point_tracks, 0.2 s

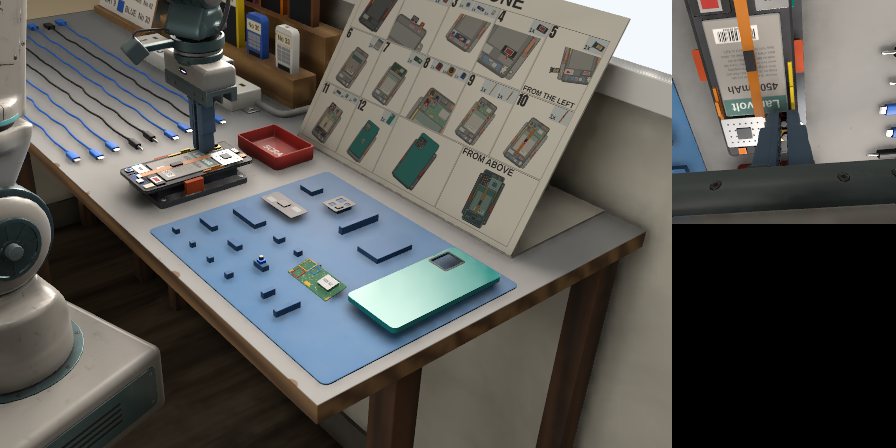R -184 -115 1113, -3 86 51, -62 -41 66, 5. Camera 509, 3 -86 -50
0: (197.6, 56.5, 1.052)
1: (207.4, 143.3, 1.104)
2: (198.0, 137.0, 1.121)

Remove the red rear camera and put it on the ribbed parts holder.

0: (197.5, 54.4, 1.050)
1: (206.3, 140.6, 1.105)
2: (198.9, 135.7, 1.118)
